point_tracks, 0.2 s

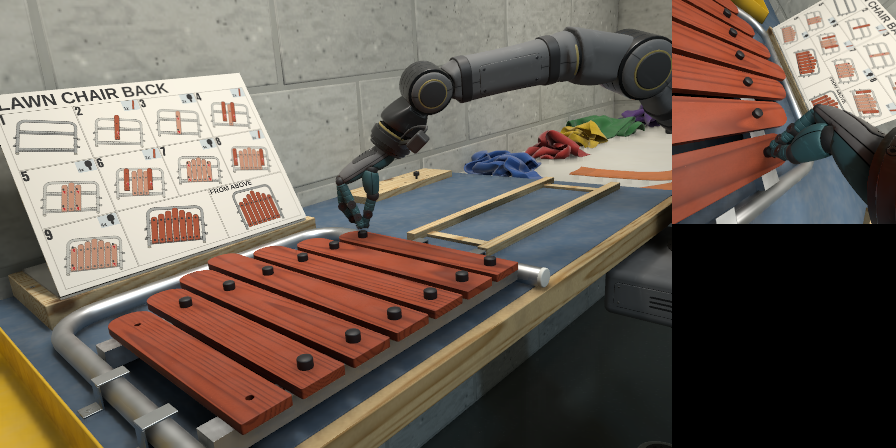R 38 -5 824, 9 96 28, -98 3 21, 0, tips 12 34 105, 19 40 105, 6 41 105. Base. Camera 289, -10 -96 -27
0: (353.1, 141.2, 0.790)
1: (366.3, 219.7, 0.821)
2: (353.3, 220.1, 0.826)
3: (0.012, 0.034, 0.105)
4: (0.019, 0.040, 0.105)
5: (0.006, 0.041, 0.105)
base: (0.000, 0.000, 0.000)

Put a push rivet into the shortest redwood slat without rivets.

0: (352.9, 133.7, 0.791)
1: (368.2, 212.3, 0.822)
2: (350.9, 213.0, 0.827)
3: (0.012, 0.025, 0.105)
4: (0.022, 0.053, 0.107)
5: (0.006, 0.053, 0.106)
